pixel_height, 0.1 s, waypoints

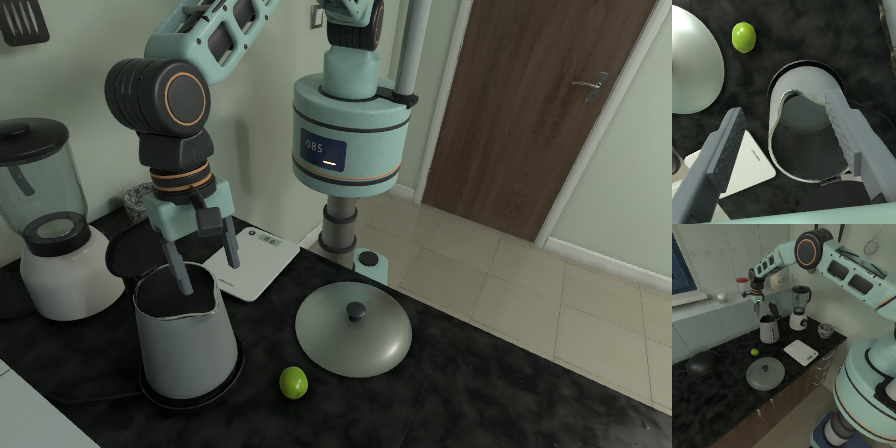R -137 374 368, 14 99 -10, -70 2 -72, 60. Camera 662, 5 60 80, 100 -8 0

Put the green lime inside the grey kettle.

R268322196507515508517
